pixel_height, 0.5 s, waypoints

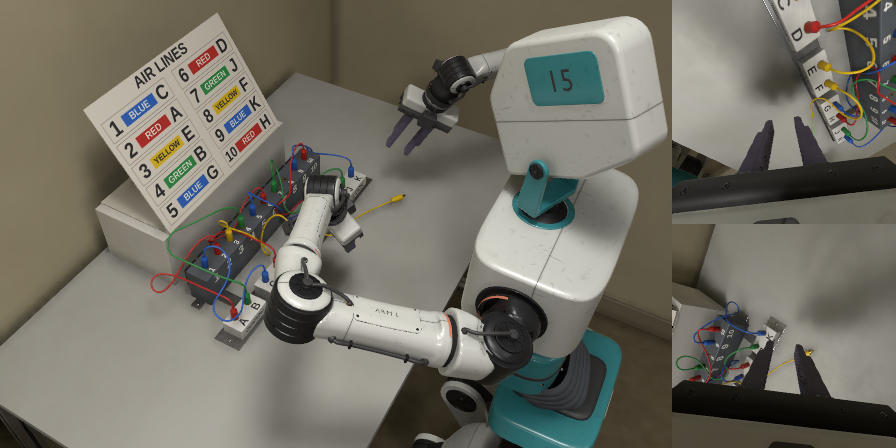R 158 1019 1240, -38 90 20, 90 41 -12, 36. L 23 1060 973, 15 91 39, -61 -23 76, 36. Base. Camera 1173, 1 72 69, 100 -1 0

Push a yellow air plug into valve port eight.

R418123156483536497500 L371204095508489472500 B499500500
